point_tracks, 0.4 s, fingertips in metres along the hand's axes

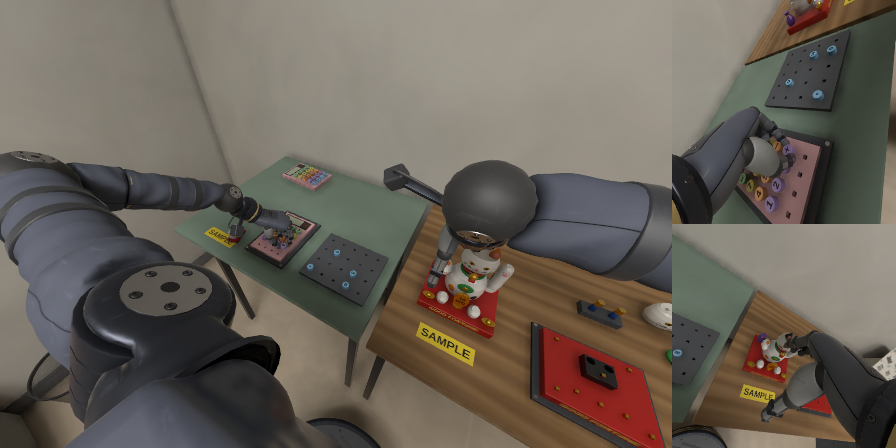R 195 60 415, 0 72 69, 67 -51 53, 96, tips 15 -12 123, 21 106 124, 4 106 125, -13 107 122, -28 104 102. L -165 63 748, 2 71 70, -97 19 -16, 5, tips 15 -32 124, 16 -60 126, 7 -45 62, -10 -42 56, -22 -42 51. Base. Camera 601, 0 -72 -69
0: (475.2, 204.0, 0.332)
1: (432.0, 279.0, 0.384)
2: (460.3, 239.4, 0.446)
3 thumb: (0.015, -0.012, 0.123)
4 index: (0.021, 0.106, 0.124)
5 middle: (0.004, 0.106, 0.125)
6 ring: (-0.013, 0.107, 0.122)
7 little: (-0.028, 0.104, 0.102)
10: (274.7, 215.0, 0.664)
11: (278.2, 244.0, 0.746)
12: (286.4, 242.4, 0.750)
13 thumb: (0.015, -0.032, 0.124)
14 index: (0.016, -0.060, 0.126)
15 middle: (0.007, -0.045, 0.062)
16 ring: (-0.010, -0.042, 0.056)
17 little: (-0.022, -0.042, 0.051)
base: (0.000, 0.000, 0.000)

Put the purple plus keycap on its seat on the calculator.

0: (475.5, 204.0, 0.332)
1: (432.1, 279.0, 0.384)
2: (460.5, 239.4, 0.446)
10: (274.8, 215.5, 0.666)
11: (278.0, 244.5, 0.748)
12: (286.8, 242.8, 0.752)
13 thumb: (0.015, -0.030, 0.124)
14 index: (0.015, -0.062, 0.126)
15 middle: (0.007, -0.045, 0.063)
17 little: (-0.021, -0.041, 0.051)
